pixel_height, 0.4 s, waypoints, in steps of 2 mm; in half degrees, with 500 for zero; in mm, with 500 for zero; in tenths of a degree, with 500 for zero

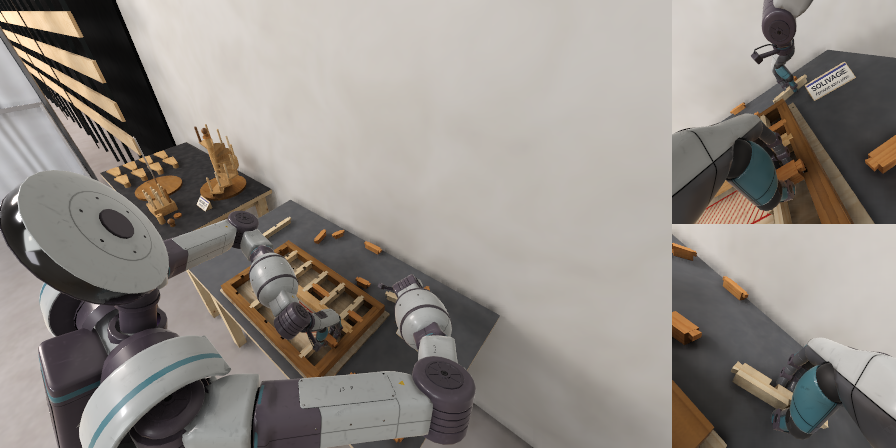R 233 1043 761, 0 100 1, 50 -1 87, 34, tips 21 31 153, 33 85 154, 9 85 154. L -86 996 587, -1 100 0, -66 -1 -75, 19, tips 22 -37 153, 34 -76 155, 9 -77 154. Base. Camera 1848, -4 63 78, 100 6 0

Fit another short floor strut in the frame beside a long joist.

R407301404500500500500t500499500i500500500m500500500 L328339419500500500485t501487496i498507498m500505498 B500500500
